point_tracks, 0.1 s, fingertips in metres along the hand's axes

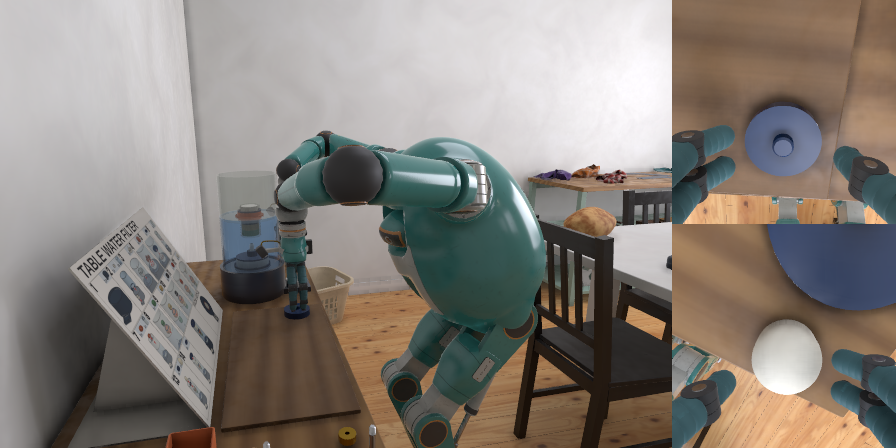R -141 64 1378, 2 97 23, -69 -15 71, 63, tips 0 -41 146, 12 39 147, -12 39 147. L -92 167 991, 2 98 22, -21 -21 96, 65, tips 0 42 145, 12 -41 147, -12 -41 147. Base. Camera 438, -2 -97 -23
0: (289.1, 206.0, 1.351)
1: (299.0, 245.3, 1.349)
2: (282.9, 240.6, 1.408)
3 thumb: (0.000, -0.041, 0.146)
4 index: (0.012, 0.039, 0.147)
5 middle: (-0.012, 0.039, 0.147)
10: (292.5, 245.5, 0.965)
11: (292.8, 289.2, 1.032)
12: (297.1, 303.0, 0.950)
13 thumb: (0.000, 0.042, 0.145)
14 index: (0.012, -0.041, 0.147)
15 middle: (-0.012, -0.041, 0.147)
base: (0.000, 0.000, 0.000)

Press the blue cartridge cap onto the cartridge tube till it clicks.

0: (289.2, 206.0, 1.351)
1: (299.1, 245.3, 1.349)
2: (283.0, 240.5, 1.408)
4 index: (0.012, 0.040, 0.147)
10: (292.5, 245.5, 0.964)
11: (292.8, 289.2, 1.031)
12: (297.1, 302.9, 0.951)
14 index: (0.012, -0.040, 0.147)
15 middle: (-0.012, -0.040, 0.147)
